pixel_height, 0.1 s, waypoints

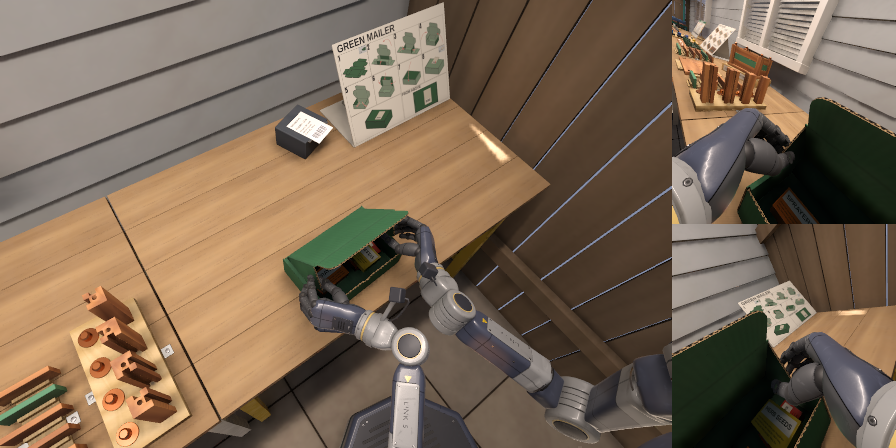R 180 758 433, -71 45 55, 51 -21 83, 19, tips 17 30 125, 21 68 126, 4 61 124, -12 60 121, -27 62 110. L 9 756 302, -35 44 83, 94 21 29, 0, tips 16 -38 124, 21 -54 127, 4 -52 124, -13 -55 121, -27 -49 109. Base. Camera 896, 6 86 51, 100 -7 0

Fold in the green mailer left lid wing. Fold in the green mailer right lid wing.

R389230138499500500506t498498500i499500499m500504501r500504500l500503499 L315280137499502500500t497491497i499513496m500500500r500499500l500499500 B500500500
